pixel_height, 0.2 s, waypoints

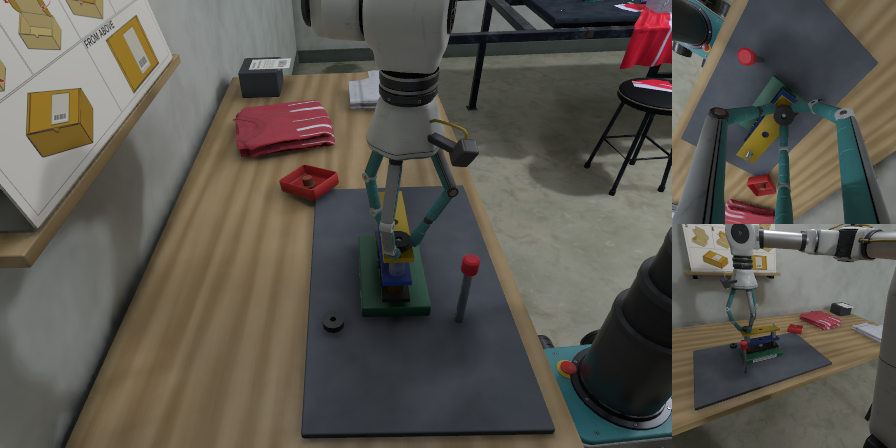R 67 401 442, 0 100 0, -99 0 -13, 26, tips 0 -19 199, 17 9 199, -16 9 199. Camera 542, -2 64 77, 100 4 0

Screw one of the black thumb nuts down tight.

R397240141500581500485t500512497i486495496m511492496
